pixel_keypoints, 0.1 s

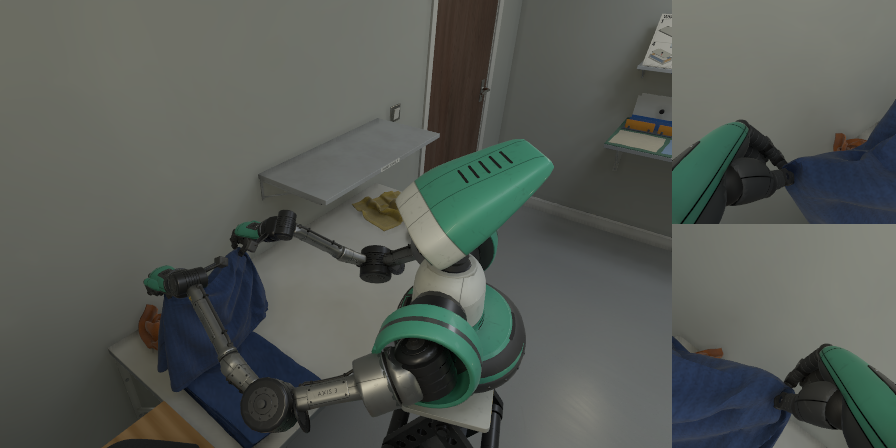R -272 85 1377, -26 69 67, -78 -56 27, 0, tips 16 51 123, 14 69 125, 6 46 63, -10 43 56, -22 42 51. L -427 184 1223, -23 67 70, 69 62 -37, 0, tips 16 -51 123, 15 -66 125, 6 -45 64, -10 -42 56, -22 -42 51. Base. Camera 1170, -2 -85 -53

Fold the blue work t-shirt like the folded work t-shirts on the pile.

R408485495403530495398524495t502520491i504478493m500499500r500500500l501499500 L328546494330593495326585495t501481491i504522493m500500499r500500500l500500500 B500500500
